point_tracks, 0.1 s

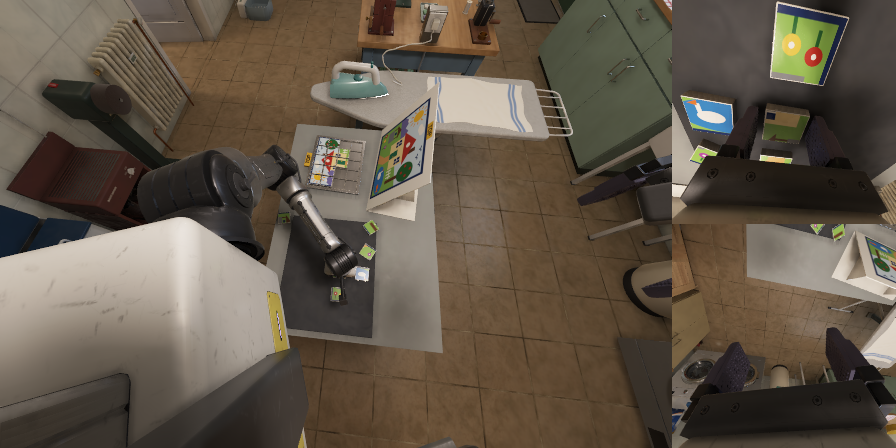R 317 14 236, 0 36 93, -26 -90 35, 94. L 14 165 781, 0 37 93, -99 -9 4, 60. Base. Head 75 69. Camera 813, 0 -36 -93
0: (906.7, 169.0, 0.124)
1: (678.7, 290.3, 0.216)
2: (599.3, 190.0, 0.256)
10: (339.6, 263.5, 0.669)
11: (327.7, 269.1, 0.783)
12: (350.5, 271.5, 0.779)
base: (0.000, 0.000, 0.000)
head: (1.309, 1.199)

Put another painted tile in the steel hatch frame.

10: (339.7, 263.4, 0.669)
11: (331.2, 269.4, 0.782)
12: (347.1, 271.1, 0.780)
head: (1.309, 1.197)
